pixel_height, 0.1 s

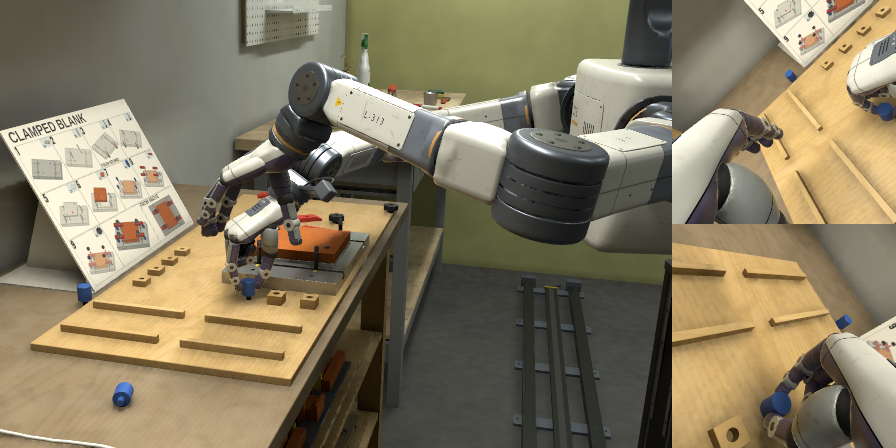R -128 452 1174, -5 100 -2, -92 -5 -39, 6, tips 15 33 124, 17 63 125, 7 44 65, -9 40 58, -21 40 53. L -102 317 1019, -1 100 0, 93 1 -37, 96, tips 15 13 123, 21 -106 124, 4 -107 125, -13 -107 122, -28 -105 102. Base. Camera 494, 1 29 96, 100 -3 0

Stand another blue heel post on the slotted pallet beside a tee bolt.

R248271059500500500494t502518493i502481493m500500498r500501498l500501499 Lt500500500i500500500m500501500r500500500l500501500
